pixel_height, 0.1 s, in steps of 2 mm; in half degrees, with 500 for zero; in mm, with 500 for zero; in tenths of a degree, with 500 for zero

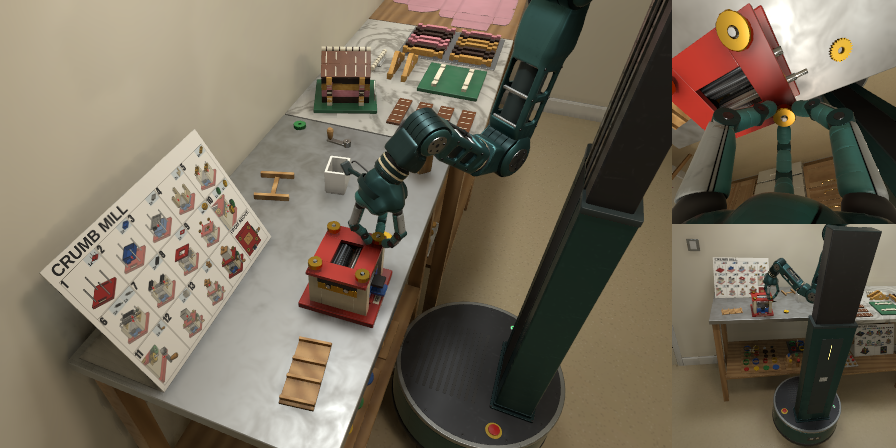R 81 707 708, -1 100 0, 97 1 25, 23, tips 0 -19 153, 17 10 153, -18 11 151. Base. Camera 1700, 0 69 72, 100 0 0

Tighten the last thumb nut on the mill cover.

R377235497500502499482t500517490i478487486m519489489 B500500500
